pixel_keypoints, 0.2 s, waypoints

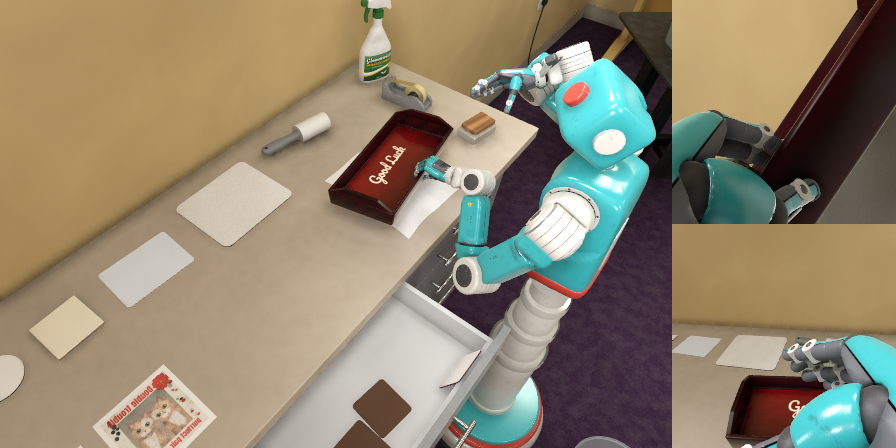R 294 -235 961, -63 78 1, -68 -56 47, 63, tips 10 -8 81, 14 69 82, 3 70 83, -8 70 80, -19 69 68. L 211 -123 1231, -45 27 85, 55 83 2, 5, tips 12 -22 81, 14 -39 82, 3 -34 82, -7 -34 80, -18 -35 71. Camera 947, 0 -65 -76

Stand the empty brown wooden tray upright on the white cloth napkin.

R692242500671330500635301500 L617400513589428515586418515t503467479i498518491m502517486r500504498l502503499
